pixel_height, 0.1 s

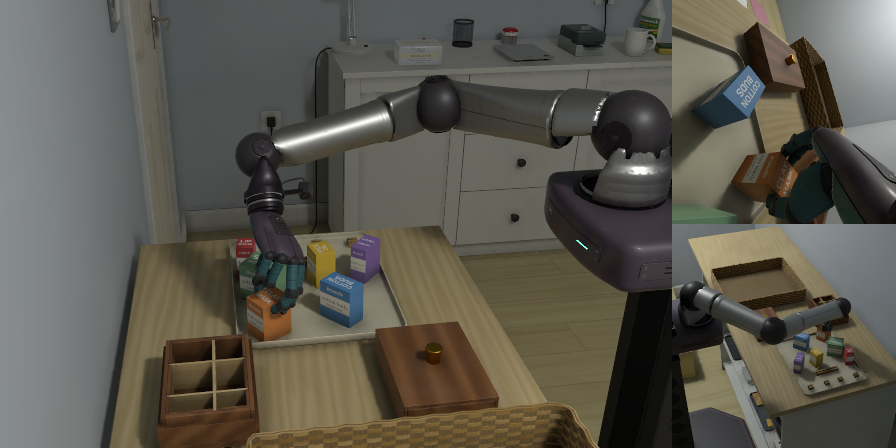R -103 656 1047, -30 91 -27, 66 0 -75, 41, tips 15 18 124, 24 74 125, 6 74 125, -10 41 58, -21 40 53. Base. Camera 725, 0 45 90, 100 0 0

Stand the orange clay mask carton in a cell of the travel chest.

R269294078500500500485t501511498i499495500m500495499r500501498l500501498
